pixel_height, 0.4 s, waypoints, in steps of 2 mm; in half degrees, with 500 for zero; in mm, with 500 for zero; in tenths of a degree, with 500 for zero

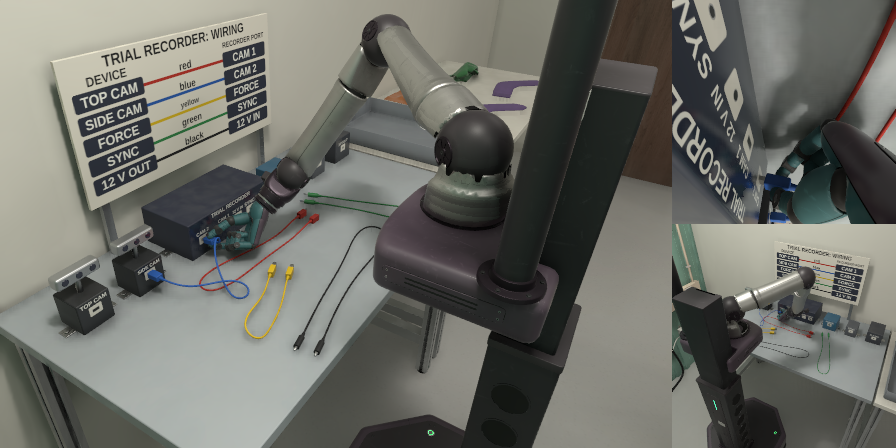R -258 655 956, -92 8 -39, 15 97 -16, 0, tips 14 37 124, 16 59 125, 7 45 63, -10 43 56, -22 42 51. Base. Camera 1502, 2 54 84, 100 -3 0

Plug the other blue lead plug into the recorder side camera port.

R209237424494500497500t505528487i506470485m500500500r500500500l501499501 B500500500
